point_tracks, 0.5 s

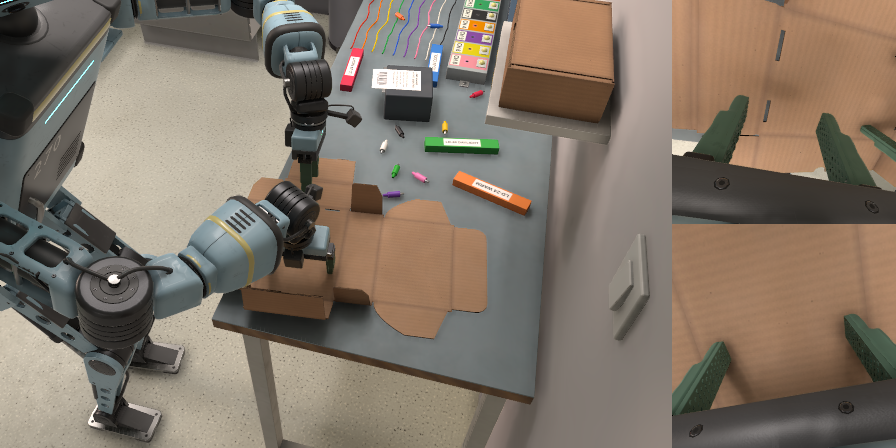R -66 75 1190, 3 47 88, 99 11 -9, 100. L -52 -88 1249, -1 82 57, -15 56 -81, 60. Base. Camera 1760, 0 -66 -75
0: (294.9, 233.5, 1.085)
1: (269.5, 258.9, 1.196)
2: (331.5, 266.2, 1.185)
10: (308.3, 123.7, 1.181)
11: (305.2, 189.1, 1.217)
12: (312.6, 168.7, 1.282)
base: (0.000, 0.000, 0.000)

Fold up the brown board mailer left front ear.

0: (295.2, 238.8, 1.096)
1: (270.1, 263.6, 1.207)
2: (331.5, 270.9, 1.196)
10: (263.0, 125.5, 1.235)
11: (261.9, 184.8, 1.291)
12: (270.5, 160.7, 1.347)
base: (0.000, 0.000, -0.001)
